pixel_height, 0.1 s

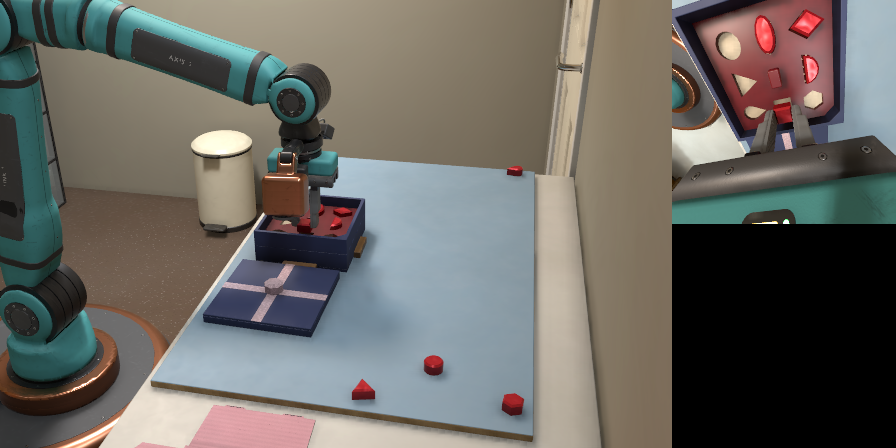R -63 605 1183, 0 100 0, 98 0 -22, 23. Base. Camera 695, -1 46 89, 100 1 0

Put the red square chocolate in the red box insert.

R304226075500500500498 B500500500
